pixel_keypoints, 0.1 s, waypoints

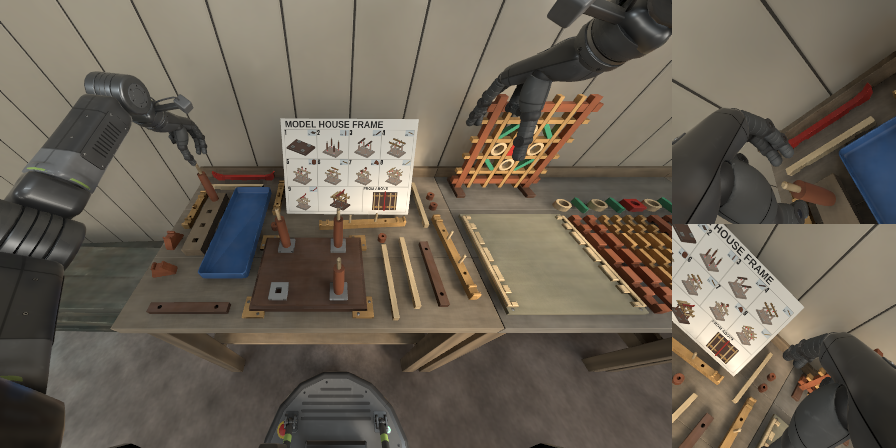R 271 -152 380, 0 66 75, -17 -74 65, 96, tips 15 -12 123, 23 106 124, 6 106 125, -10 40 66, -21 39 60. L -401 -198 645, 0 66 75, 2 75 -66, 42, tips 15 -18 125, 23 -75 125, 6 -75 126, -10 -40 66, -22 -39 59. Base. Head 0 45. Camera 1348, 0 -66 -75

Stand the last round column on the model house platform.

R708233499682392500638343499t500500500i499500500m499500500r500500500l500500500 L340352566356420553365401559t500500500i500500500r500501499l500500500 B500500500 E500499
